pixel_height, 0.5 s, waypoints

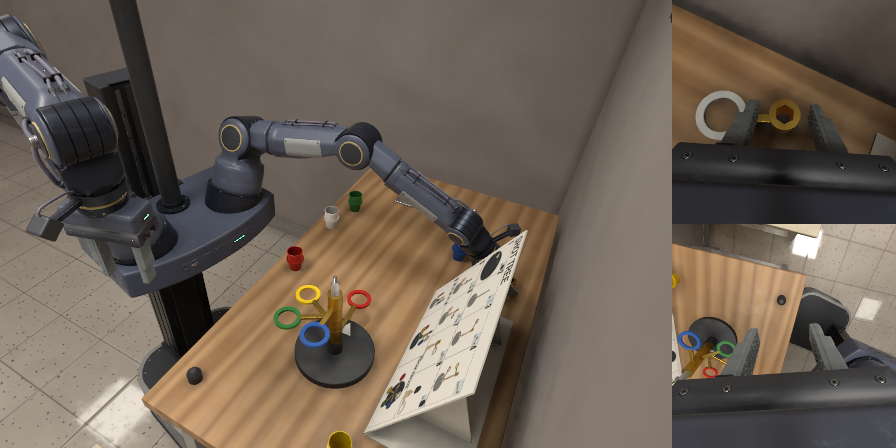R -297 456 470, 0 100 0, -98 0 21, 54. L 463 793 793, 66 74 -8, -12 0 -99, 54. Base. Camera 816, 1 61 79, 100 -2 0

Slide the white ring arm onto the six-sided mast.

R127269359 L509282024500500500484 B500500500
